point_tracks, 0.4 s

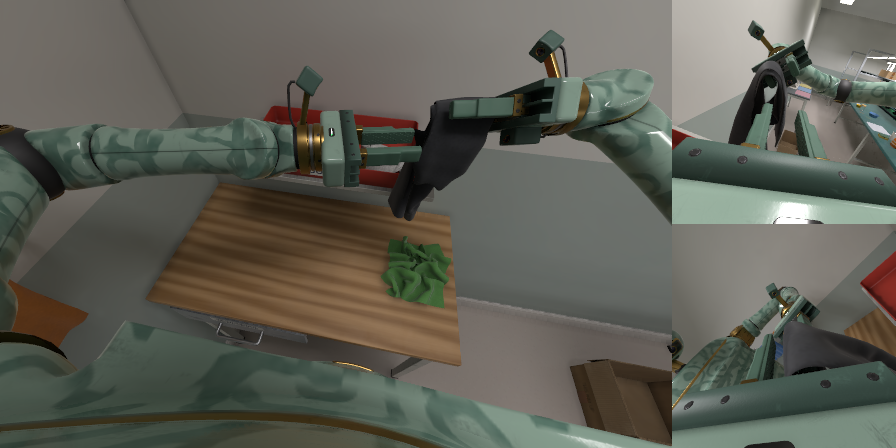R 154 -147 336, -100 6 -5, -6 -23 97, 24. L 101 -111 359, 100 -5 3, 6 81 -59, 30. Base. Head 11 54. Camera 1555, 0 -58 -81
0: (539.7, 108.0, 0.342)
1: (461.2, 107.9, 0.315)
2: (444.3, 114.3, 0.358)
10: (321.1, 146.9, 0.355)
11: (410.8, 155.5, 0.344)
12: (402.8, 133.0, 0.374)
base: (0.000, 0.000, 0.000)
head: (0.199, 0.949)

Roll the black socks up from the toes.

0: (532.9, 109.2, 0.341)
1: (453.6, 109.2, 0.314)
2: (437.6, 115.4, 0.357)
